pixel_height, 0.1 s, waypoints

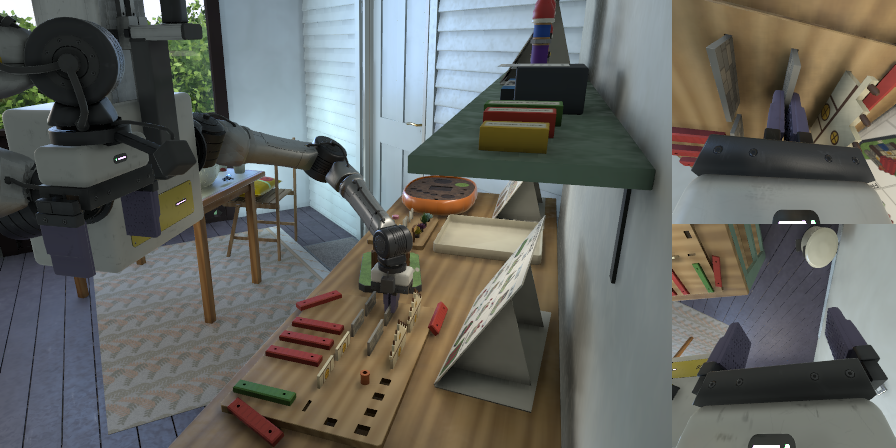R -229 189 488, 0 100 0, -27 0 -96, 94. L 127 644 1182, 0 100 0, 93 0 -36, 5. Base. Camera 690, -1 34 94, 100 2 0

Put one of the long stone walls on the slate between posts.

R110242500 L391297066500499500495 B500500500
